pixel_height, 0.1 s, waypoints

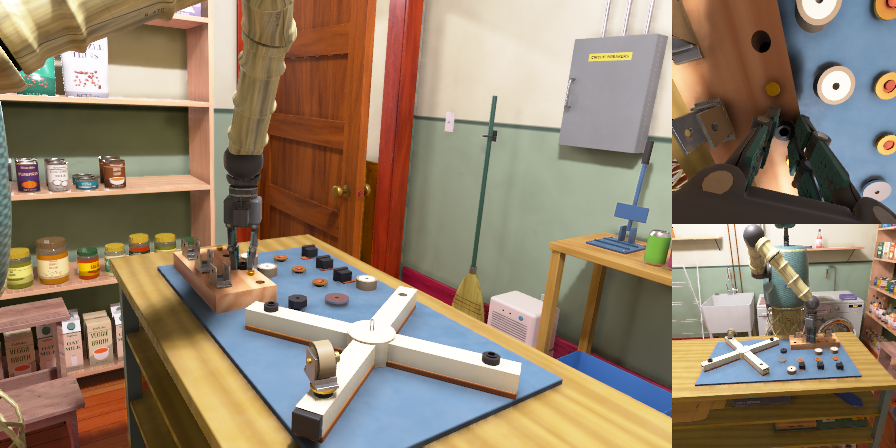R -197 375 1093, 0 100 0, 100 0 5, 23. Base. Camera 449, 1 25 97, 100 -5 0

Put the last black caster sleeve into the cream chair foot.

R242256079500500500477 B500500500
